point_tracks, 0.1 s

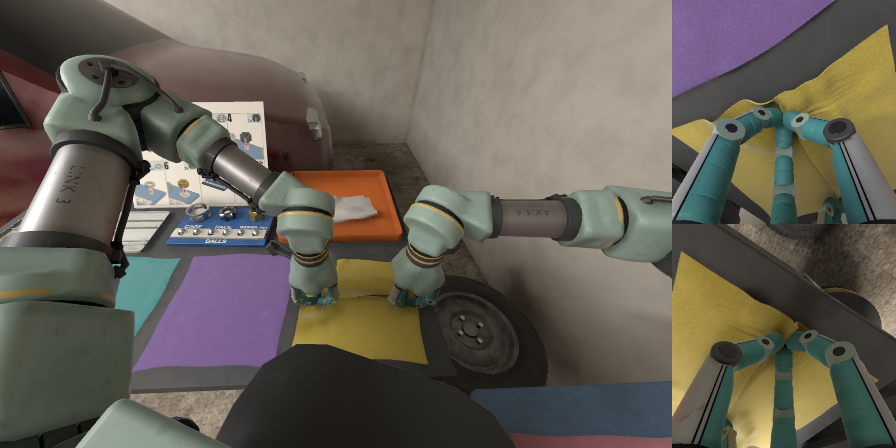R 148 158 522, 0 71 70, 4 70 -71, 5, tips 0 -10 147, 9 5 147, -9 5 147. L -40 156 524, 1 70 71, -4 -71 70, 2, tips 0 7 146, 8 -4 147, -9 -5 147. Base. Head 18 42. Camera 483, 0 -74 -67
0: (418.4, 264.2, 0.438)
1: (403.8, 292.7, 0.531)
2: (406.5, 303.5, 0.514)
3: (0.000, -0.010, 0.147)
4: (0.009, 0.005, 0.147)
5: (-0.009, 0.005, 0.147)
10: (311.8, 263.1, 0.439)
11: (316.1, 291.9, 0.532)
12: (315.9, 301.4, 0.517)
13: (0.000, 0.007, 0.146)
14: (0.008, -0.004, 0.147)
15: (-0.009, -0.005, 0.147)
base: (0.000, 0.000, 0.000)
head: (0.314, 0.732)

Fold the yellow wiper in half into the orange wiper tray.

0: (418.6, 264.1, 0.437)
1: (404.3, 293.9, 0.528)
2: (406.6, 302.6, 0.514)
3: (0.000, -0.005, 0.144)
4: (0.007, 0.004, 0.146)
5: (-0.007, 0.004, 0.146)
10: (311.3, 262.3, 0.438)
11: (315.5, 291.8, 0.530)
12: (315.4, 300.4, 0.516)
13: (0.000, 0.004, 0.145)
14: (0.007, -0.004, 0.147)
15: (-0.006, -0.004, 0.147)
